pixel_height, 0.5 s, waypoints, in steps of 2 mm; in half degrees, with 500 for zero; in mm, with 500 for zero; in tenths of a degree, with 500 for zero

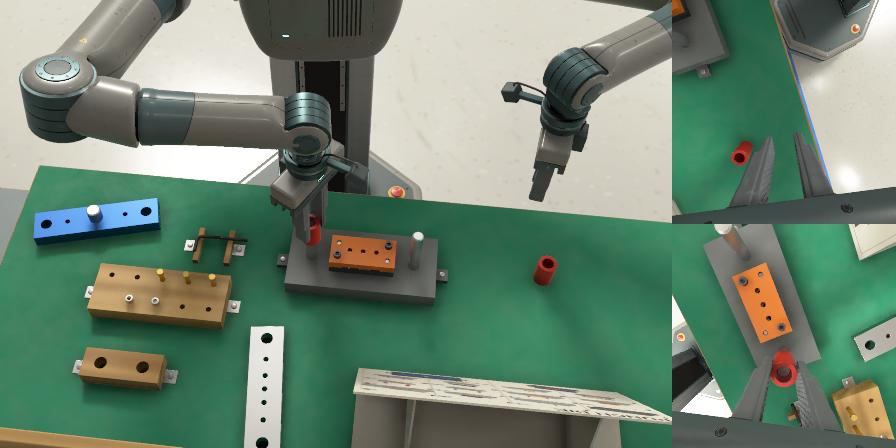R -42 1140 765, 0 100 0, -59 0 -80, 31. L 346 1129 841, 0 100 0, 28 0 96, 28. Base. Camera 2117, 0 83 56, 100 0 0

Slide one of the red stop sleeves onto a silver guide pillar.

R311242461500500500490 L538185494500500500500 B500500500
